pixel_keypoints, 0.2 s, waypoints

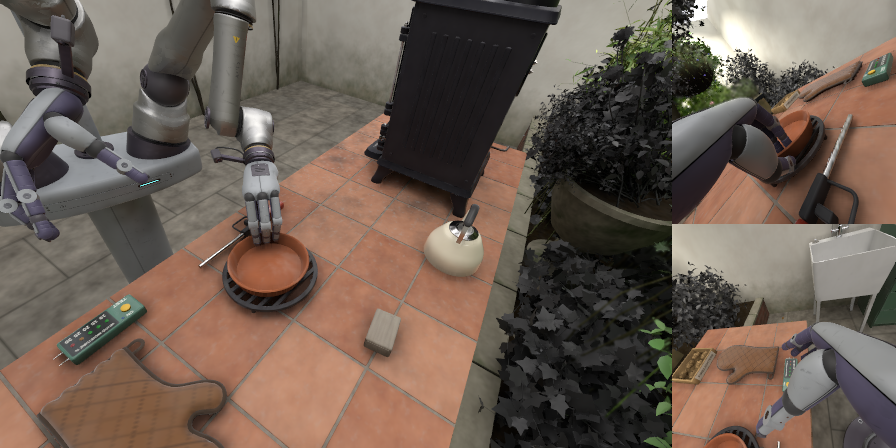R -328 -32 405, 56 79 26, -65 61 -45, 106, tips 16 -12 136, 28 115 137, 5 116 138, -18 116 134. L -155 24 611, 4 96 26, -29 -24 93, 12, tips 17 -38 136, 24 -66 138, 6 -67 137, -13 -67 133. Camera 478, 10 -74 -66

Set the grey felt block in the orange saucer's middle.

L417428499423512503424519494t500502501i500499500m500499501r500499500
